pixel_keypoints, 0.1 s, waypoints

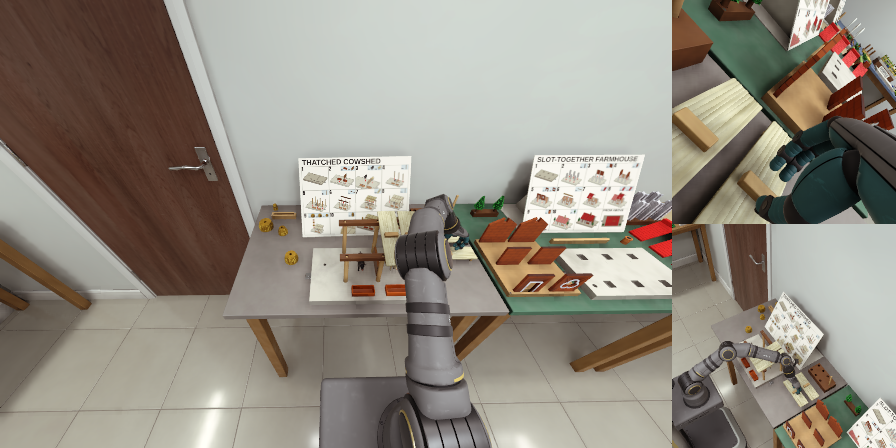R 407 79 817, 0 74 68, 100 -1 1, 23, tips 13 21 104, 20 57 105, 6 57 105. Base. Camera 663, 0 -74 -68

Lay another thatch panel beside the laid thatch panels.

R624500515607537514616537514t500504500i500496500m500495500 B499501500
